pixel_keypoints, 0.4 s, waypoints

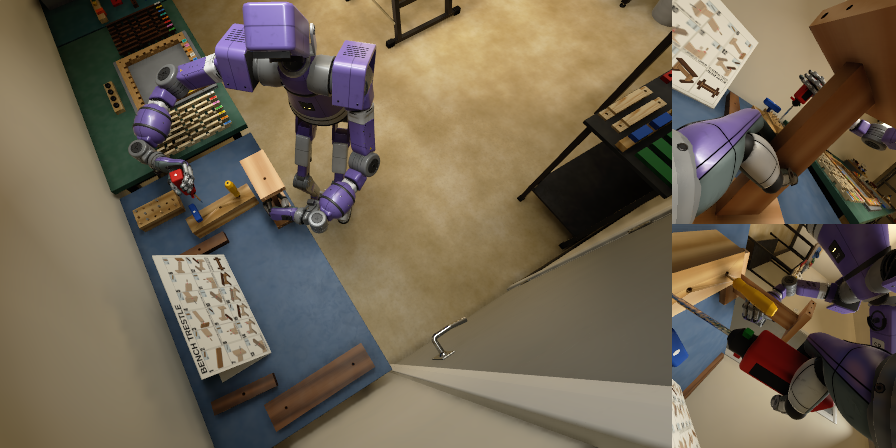R -510 -116 1194, 36 86 -35, 93 -36 8, 11, tips 15 25 123, 22 54 126, 5 47 122, -13 49 121. L -252 -110 1346, -49 -72 49, 87 -43 24, 13, tips 15 -24 124, 21 -52 126, 6 -52 125, -11 -50 119. Base. Camera 2111, -6 -36 -93

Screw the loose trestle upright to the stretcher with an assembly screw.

R324398509320444512326443510t502513497i498487495m500500500r501497499 L447489502436454500432457503t504447472i497538475m499509495r500504498 B500500500
